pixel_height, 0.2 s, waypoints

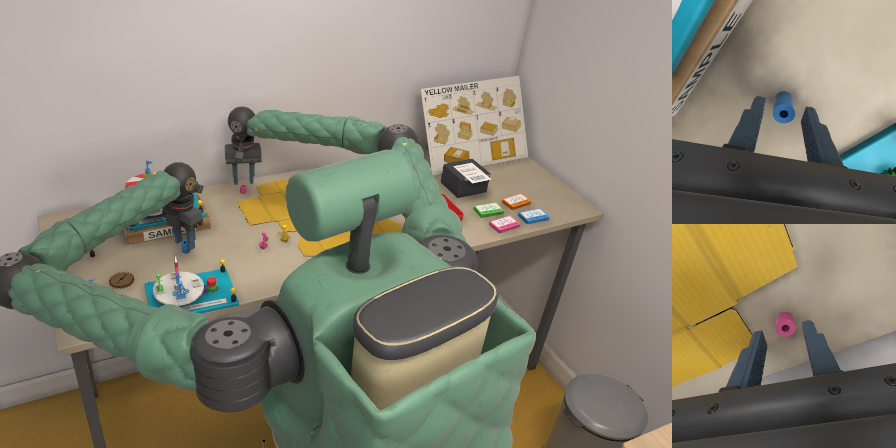R -230 1107 1783, 0 100 0, -98 0 -22, 39. L -358 1121 1457, 0 100 0, 81 0 -58, 40. Camera 1155, 4 58 82, 100 -6 0

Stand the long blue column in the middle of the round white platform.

R243179048 L184243028500500500500
